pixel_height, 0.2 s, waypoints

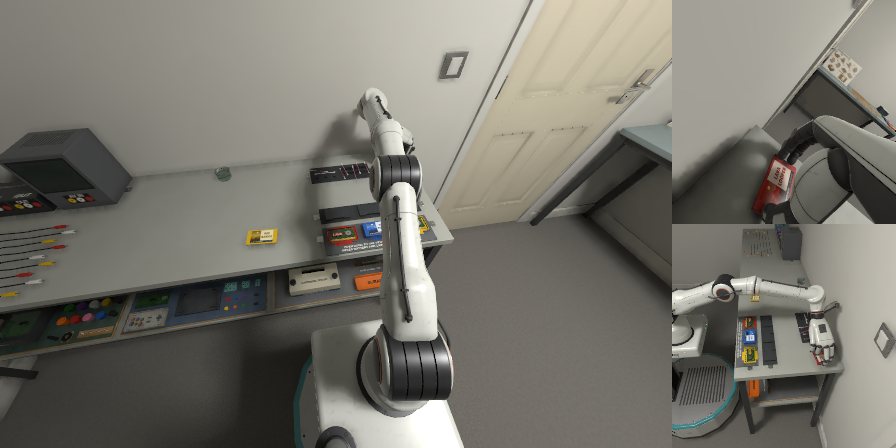R 248 607 861, 1 100 0, 96 -1 27, 75, tips 21 17 177, 34 111 178, 9 115 178, -14 57 86, -30 57 77. Base. Camera 636, 0 78 63, 100 0 0

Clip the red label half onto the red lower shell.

R391157031500500500485t501513499i500494500m500493499r500501497l500501498 B500500500
